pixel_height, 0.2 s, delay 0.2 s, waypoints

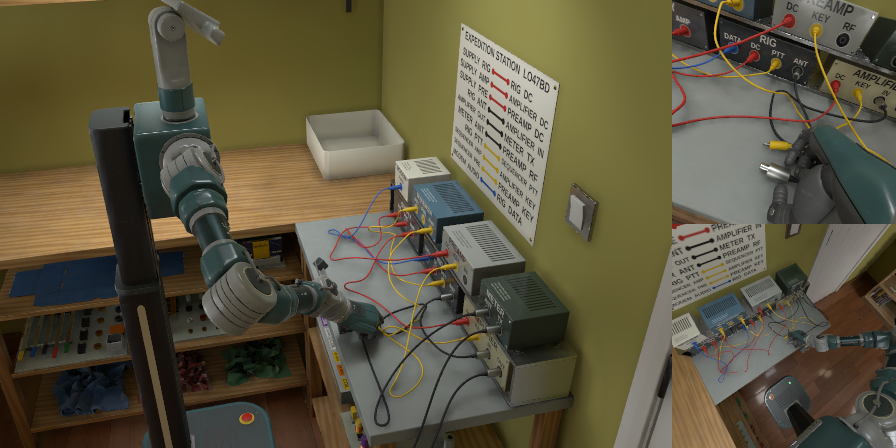R 40 1027 1236, -6 94 34, 99 1 16, 14, tips 17 27 107, 17 67 108, 6 43 74, -10 41 66, -22 39 60. Base. Camera 1031, -1 51 86, 100 1 0

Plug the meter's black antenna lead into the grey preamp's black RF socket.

R358332000500498500499t500500500i500500500m500500500r500500500l500500500 B500500500
